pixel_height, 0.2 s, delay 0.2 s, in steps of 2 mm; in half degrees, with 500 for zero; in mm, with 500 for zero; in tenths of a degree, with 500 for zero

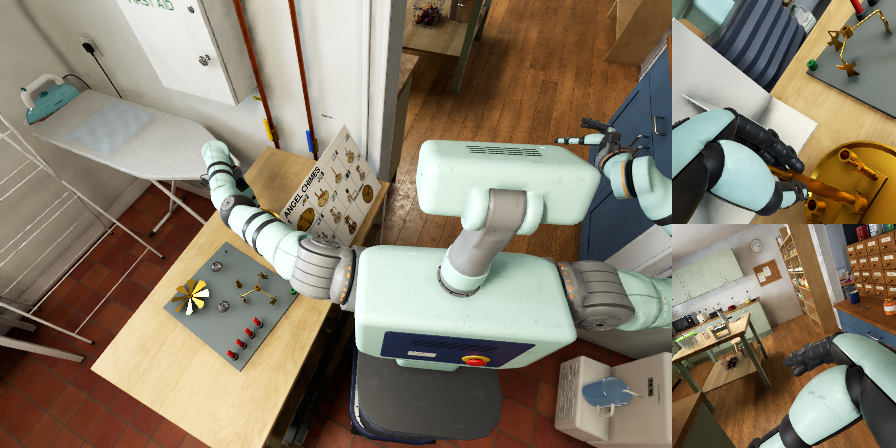R 535 571 619, -52 37 77, 82 -3 57, 81, tips 13 -10 103, 18 89 104, 3 90 105. L -340 875 656, 2 100 1, -77 1 63, 5, tips 12 -29 104, 20 -47 105, 6 -46 105. Base. Camera 1871, -5 83 55, 100 6 0

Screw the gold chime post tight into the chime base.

R572130651500500500500 L250206499499478502495t501494498i499504499m500502499 B500500500
